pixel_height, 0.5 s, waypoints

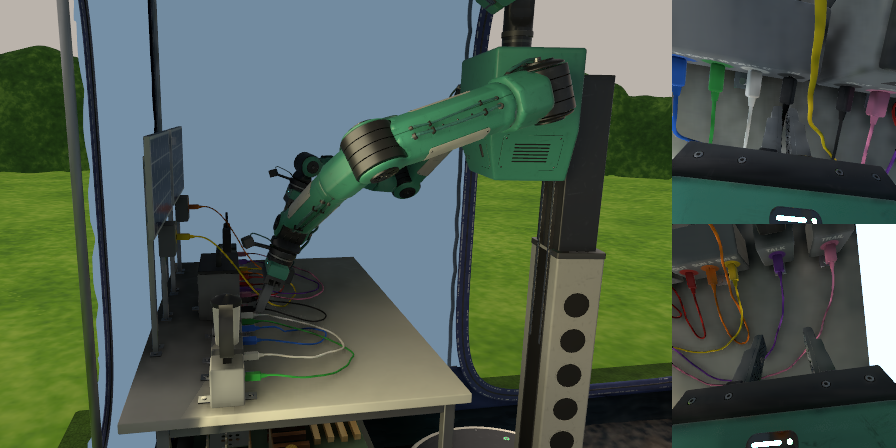R -164 351 1694, -37 93 -7, -20 -1 98, 45. L -176 461 1251, -37 93 -6, -18 0 98, 6. Base. Camera 509, 0 20 98, 100 -2 0

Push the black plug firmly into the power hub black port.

R282224158 L255305049499499503494 B500500500
